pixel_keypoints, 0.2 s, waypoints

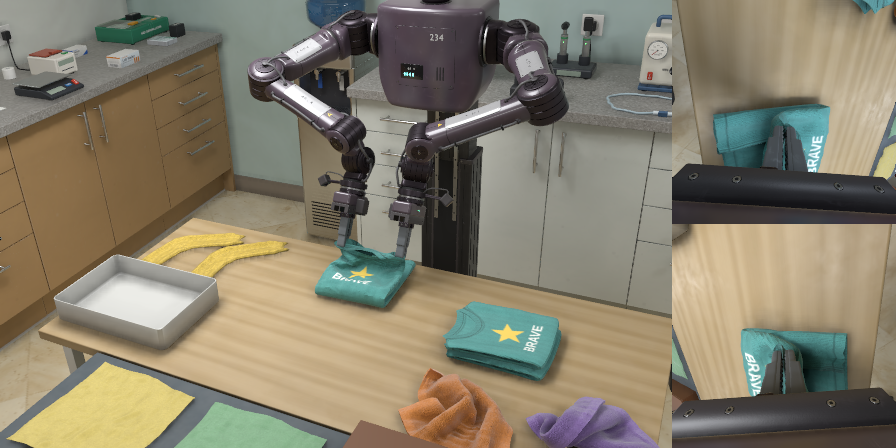R 17 44 1822, -18 98 3, 43 5 90, 3. L 157 69 1758, -18 98 3, -43 -5 -90, 3. Base. Camera 985, -5 -88 -47

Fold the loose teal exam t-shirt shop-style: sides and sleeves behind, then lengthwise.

R515456501504526500509526504 L573470501562543500566542504 B500500500
